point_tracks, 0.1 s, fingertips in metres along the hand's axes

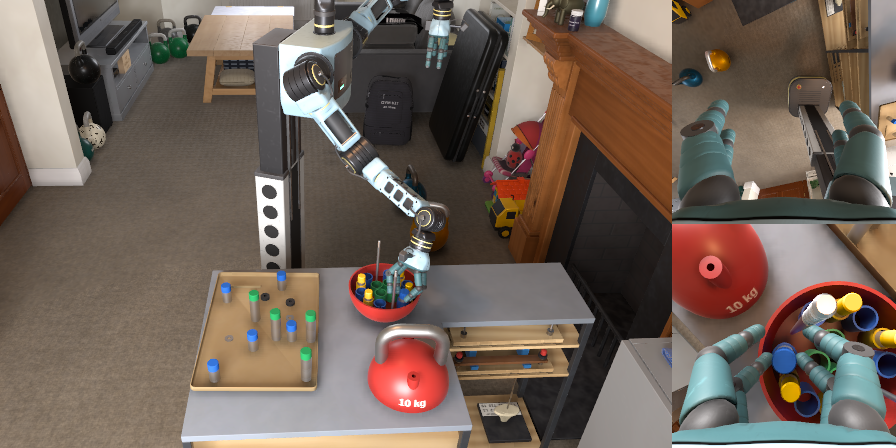R 184 192 1592, -33 93 17, -77 -37 52, 38, tips 19 -27 131, 19 27 131, -19 21 132, -19 -20 132. L 343 -564 1945, -2 83 56, -30 53 -80, 112, tips 19 66 131, 19 -66 131, -19 -66 131, -19 66 131. Base. Camera 1158, 2 -83 -56
0: (416.3, 252.3, 1.571)
1: (409.9, 296.5, 1.577)
2: (392.6, 287.5, 1.607)
3 thumb: (0.019, -0.027, 0.131)
4 index: (0.019, 0.027, 0.131)
5 middle: (-0.019, 0.021, 0.132)
6 ring: (-0.019, -0.020, 0.132)
10: (439.9, 21.3, 1.879)
11: (432.5, 63.4, 1.893)
12: (438.6, 51.9, 1.998)
13 thumb: (0.019, 0.066, 0.131)
14 index: (0.019, -0.066, 0.131)
15 middle: (-0.019, -0.066, 0.131)
16 ring: (-0.019, 0.066, 0.131)
base: (0.000, 0.000, 0.000)

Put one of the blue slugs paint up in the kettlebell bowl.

0: (416.4, 252.0, 1.569)
1: (410.3, 296.4, 1.574)
2: (392.3, 287.0, 1.606)
3 thumb: (0.019, -0.028, 0.131)
4 index: (0.019, 0.028, 0.131)
5 middle: (-0.019, 0.022, 0.132)
6 ring: (-0.019, -0.022, 0.133)
10: (440.0, 21.3, 1.878)
11: (432.6, 63.4, 1.893)
12: (438.6, 51.9, 1.998)
base: (0.000, 0.000, 0.001)
